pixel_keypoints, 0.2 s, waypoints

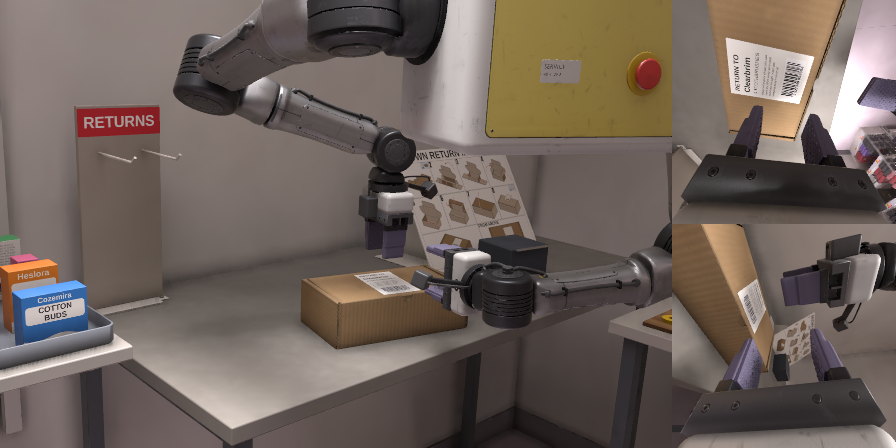R 171 76 1235, -46 -18 87, 2 -98 -20, 60. L 85 40 1311, -4 97 24, 45 23 -86, 49. Base. Camera 496, 4 -97 -23

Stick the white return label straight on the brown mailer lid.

R652586498606594498608524498 L542412480550522476527506484 B500500500
